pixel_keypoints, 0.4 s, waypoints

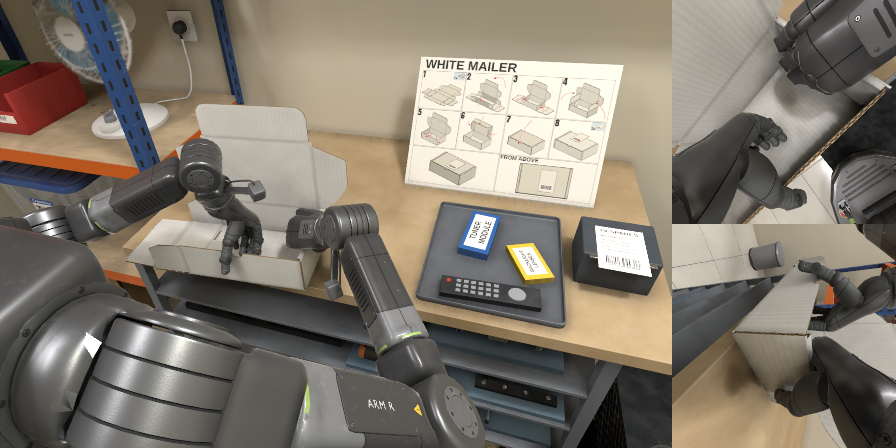R -40 41 899, 21 17 96, -97 -10 23, 5, tips 12 36 124, 21 57 124, 4 57 125, -12 57 122, -27 60 109. L -188 73 875, -11 96 26, -42 19 -89, 71, tips 16 -2 124, 20 -87 125, 4 -88 125, -13 -90 121, -27 -88 110. Base. Camera 1470, -7 -78 -62

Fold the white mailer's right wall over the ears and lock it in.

R464518508486530509476529507t499510497i500498499m500494497r500499499l500499500 L409474508388571499418554506t499495500i502493500m500495500r501500500l499496499 B500500500
